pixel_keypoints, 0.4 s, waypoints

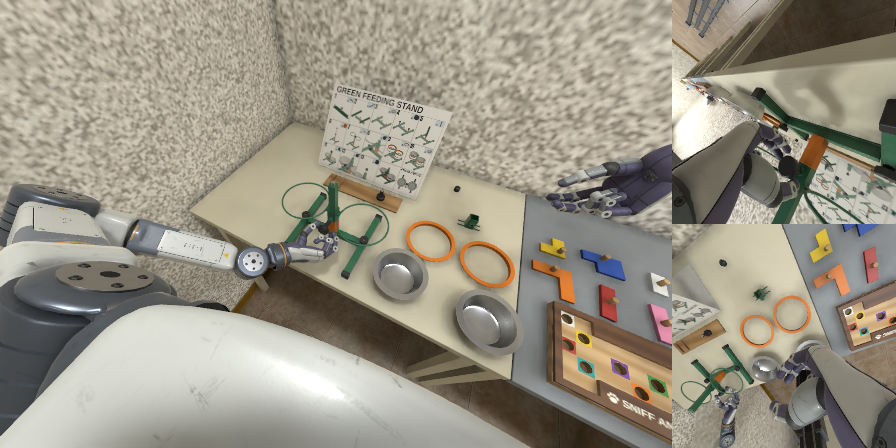R 414 -60 425, -94 15 32, 34 58 74, 32, tips 15 23 124, 24 70 126, 7 70 125, -10 40 66, -21 39 60. L -34 19 663, 45 -72 53, -75 -62 -20, 38, tips 15 -20 124, 24 -73 126, 6 -73 125, -10 -40 65, -21 -39 59. Base. Head 24 54. Camera 1493, 0 -59 -81

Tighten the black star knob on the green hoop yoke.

R813429501730434496718466505t500500500i500501500r500500500l500500500 L465559499480503516495515483t500500500i500500500m500501500r500500501l500500501 B500500500
